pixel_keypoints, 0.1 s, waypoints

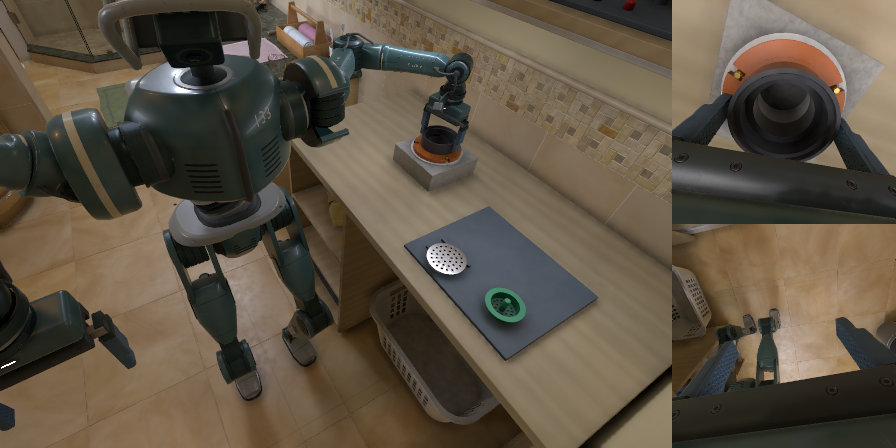R -294 177 395, -2 68 73, -84 38 -38, 110. L 309 -256 1070, -3 68 73, -65 -57 51, 110. Base. Camera 1569, 2 -68 -73

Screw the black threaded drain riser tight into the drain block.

R161665501 L612315500580371468622372534 B500500499
